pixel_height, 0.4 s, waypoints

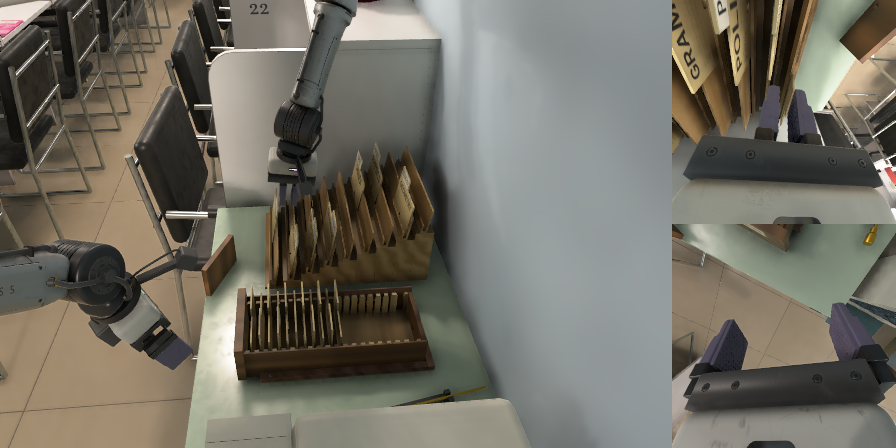R -243 582 496, 29 92 26, 66 0 -75, 94. L -92 627 910, -15 99 4, -98 -15 -10, 14. Base. Camera 780, 1 61 79, 100 -1 0

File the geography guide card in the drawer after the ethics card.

R159332197 L279190131494499503500 B500500500
